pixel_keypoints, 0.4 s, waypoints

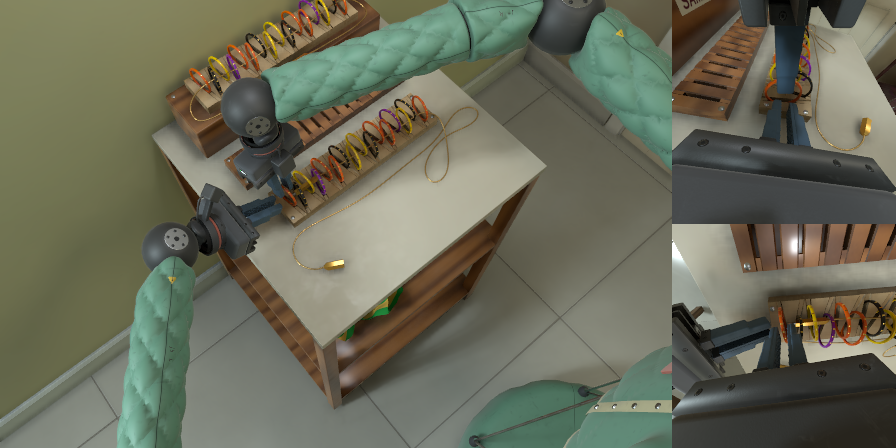R -96 -67 1083, 15 51 84, 67 -68 29, 11. L -116 -32 1097, 72 -35 61, 63 70 -34, 10. Camera 1017, -2 -42 -91

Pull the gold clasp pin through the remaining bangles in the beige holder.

R434359471443434474454416476 L380507500441483499430463501
